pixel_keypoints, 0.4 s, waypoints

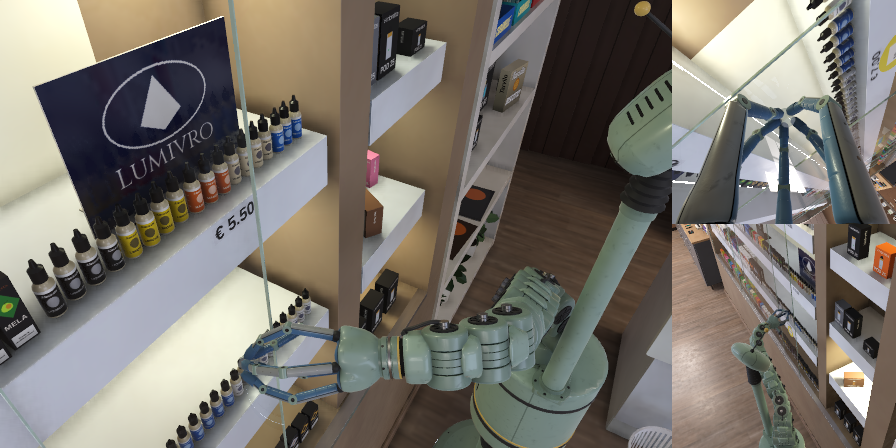R -127 208 732, -98 8 18, -9 60 -79, 15, tips 0 -11 189, 15 -5 190, 10 14 195, -7 10 191, -9 -3 190. Camera 2046, 0 -78 -63

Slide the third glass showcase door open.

R473758472394718471383801405t501534483i444524461m461446444r539454455l544520470
